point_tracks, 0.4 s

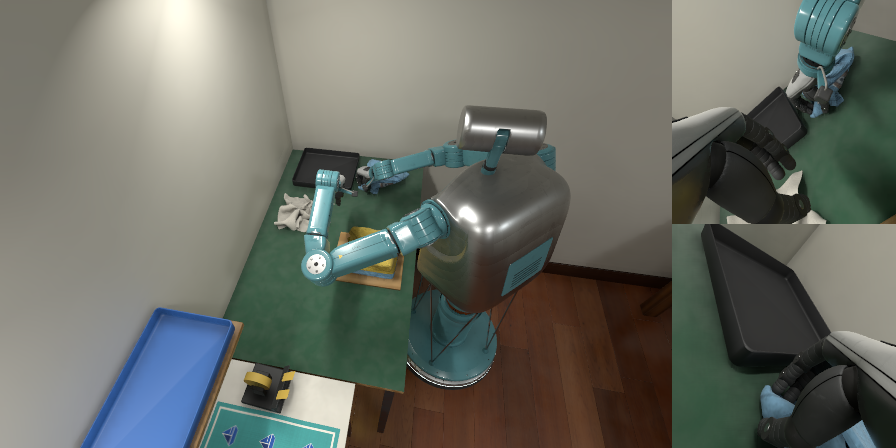R 121 -165 1620, 1 56 83, -50 -72 49, 26, tips 15 26 125, 21 68 125, 4 67 125. L 13 -95 1373, 5 62 78, -13 78 -61, 28, tips 15 -26 124, 21 -68 125, 4 -68 125. Base. Camera 1195, -5 -62 -78
0: (364.1, 166.6, 1.521)
1: (365.5, 188.9, 1.609)
2: (359.8, 181.9, 1.631)
3: (0.015, 0.026, 0.125)
4: (0.021, 0.068, 0.125)
5: (0.004, 0.067, 0.125)
10: (337.0, 174.1, 1.279)
11: (337.7, 202.2, 1.358)
12: (339.3, 192.7, 1.387)
13: (0.015, -0.026, 0.124)
14: (0.021, -0.068, 0.125)
15: (0.004, -0.068, 0.125)
base: (0.000, 0.000, 0.000)

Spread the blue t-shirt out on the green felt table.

0: (364.1, 167.2, 1.523)
1: (365.4, 189.5, 1.611)
2: (359.8, 182.5, 1.634)
14: (0.021, -0.069, 0.125)
